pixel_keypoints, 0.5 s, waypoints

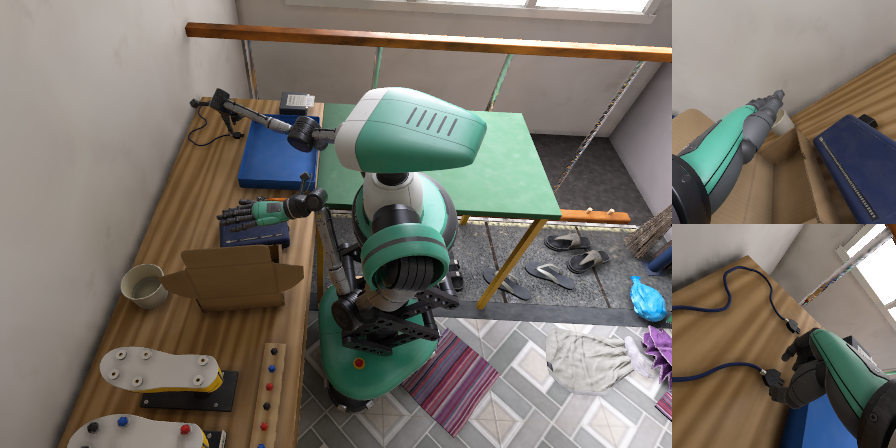R -415 -393 1606, 2 62 79, 2 -79 62, 27, tips 15 18 124, 15 75 125, 6 44 74, -10 40 66, -22 39 59. L -236 9 1157, -47 56 68, 88 23 42, 28, tips 55 -104 74, 26 -141 100, 5 -153 102, -18 -145 98, -40 -121 88. Base. Camera 1094, 3 -61 -79

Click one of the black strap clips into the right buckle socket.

R390319505396364503398350507t500499500i499500500m500500500r500500500l500500500 L433465500425505498413500501i500497497m500500500r500500500l499498497 B500500500
